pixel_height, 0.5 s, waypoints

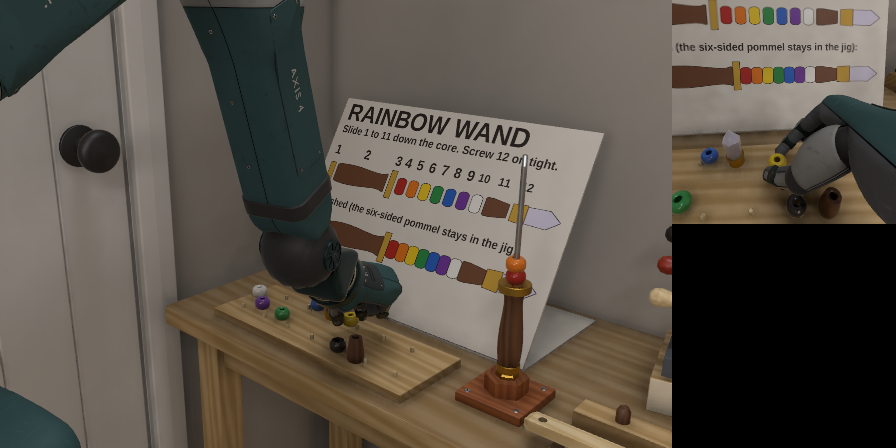R 20 393 842, -23 78 59, 93 0 37, 7, tips 15 32 124, 15 63 125, 7 44 69. Camera 434, 0 31 95, 100 0 0

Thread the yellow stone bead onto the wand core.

R379254131500499500493t501505499i500496499m500500499
